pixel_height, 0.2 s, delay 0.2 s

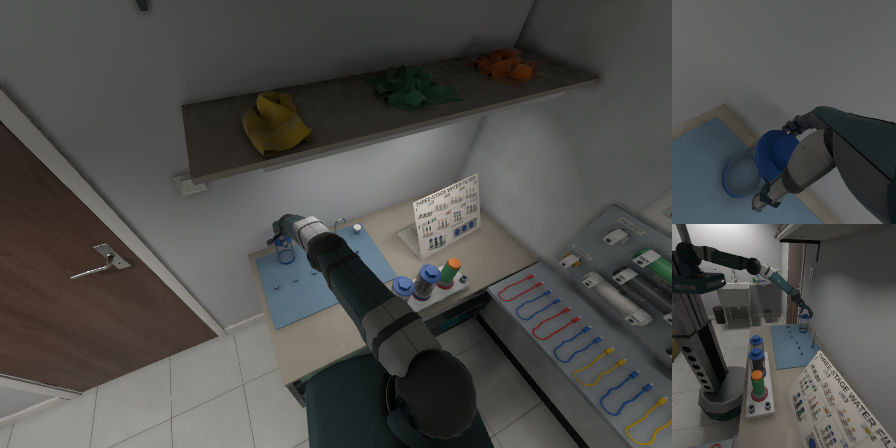R -240 921 712, 0 100 0, -50 0 87, 96, tips 15 -10 124, 24 103 125, 6 104 126. Base. Head -10 49. Camera 1077, 0 75 66, 100 0 0

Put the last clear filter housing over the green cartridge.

R281238156500500500464t501516501i500490500m500480500 B500500500
